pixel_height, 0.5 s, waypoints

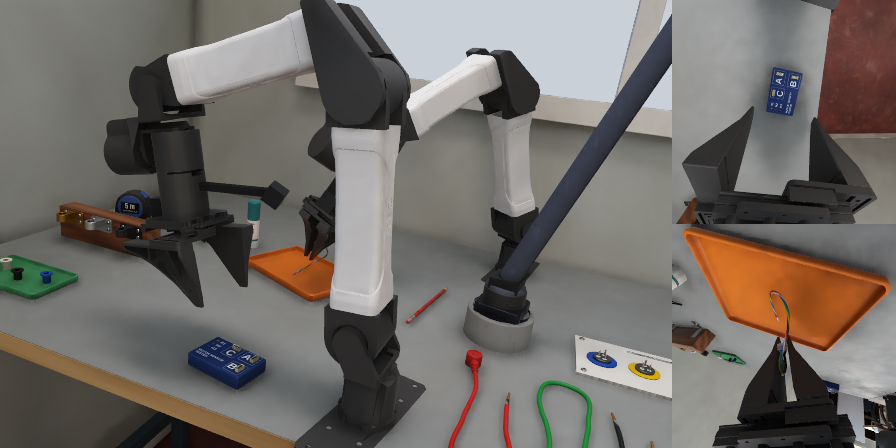R -7 354 904, -49 86 -13, 80 39 -45, 9. L -111 299 617, 18 98 -11, -54 0 -84, 75. Camera 409, 3 31 95, 99 -10 0

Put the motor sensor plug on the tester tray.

R306270019501499503497 L220287110500500500500
